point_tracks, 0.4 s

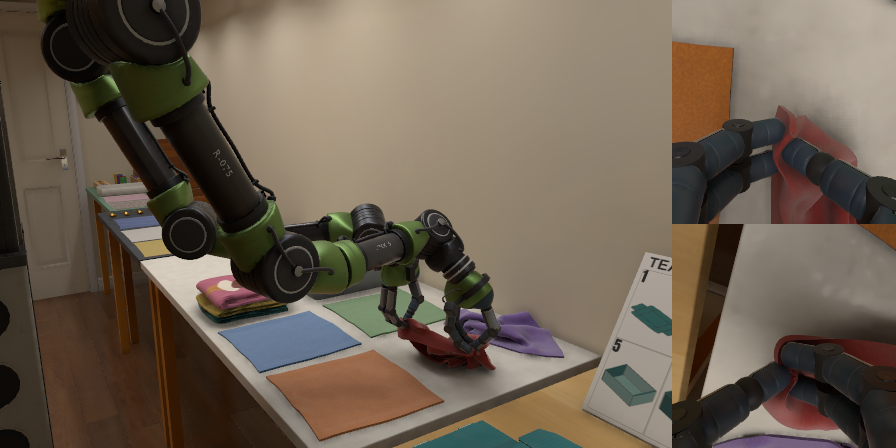R 264 232 1074, 16 94 31, -83 -4 55, 0, tips 0 -5 140, 12 7 143, -12 8 145. L 145 208 1200, 9 96 25, 84 -21 50, 0, tips 0 7 141, 12 -8 144, -12 -8 144. Base. Camera 538, -3 -98 -21
0: (467.3, 287.6, 1.037)
1: (477.7, 344.7, 1.069)
2: (467.6, 343.1, 1.080)
3: (0.000, -0.005, 0.140)
4: (0.012, 0.007, 0.143)
5: (-0.012, 0.008, 0.145)
10: (398.8, 266.9, 1.170)
11: (406.2, 318.3, 1.205)
12: (398.9, 321.1, 1.195)
13: (0.000, 0.007, 0.141)
14: (0.012, -0.008, 0.144)
15: (-0.012, -0.008, 0.144)
base: (0.000, 0.000, 0.000)

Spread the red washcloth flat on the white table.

0: (455.9, 260.4, 1.027)
1: (472.8, 315.8, 1.063)
2: (462.7, 315.2, 1.074)
3: (0.000, 0.015, 0.128)
4: (0.012, -0.011, 0.134)
5: (-0.012, -0.011, 0.134)
10: (393.8, 240.2, 1.174)
11: (404.7, 290.5, 1.213)
12: (397.6, 293.8, 1.204)
13: (0.000, -0.016, 0.128)
14: (0.012, 0.011, 0.134)
15: (-0.012, 0.010, 0.134)
